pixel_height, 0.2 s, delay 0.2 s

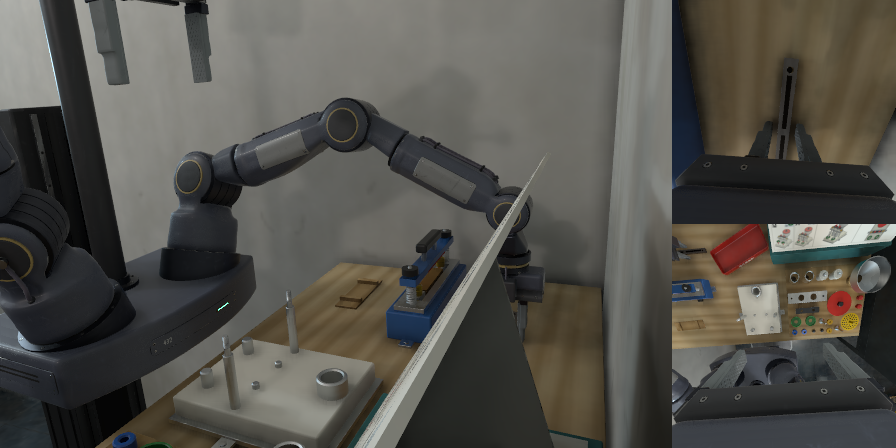R -181 -33 549, 0 100 0, -44 0 -90, 110. L 272 433 792, 0 100 0, 90 0 -44, 32. Base. Camera 445, -2 26 97, 100 7 0

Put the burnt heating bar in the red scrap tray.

R162071478500500500500 L507332013500500500477 B500500500
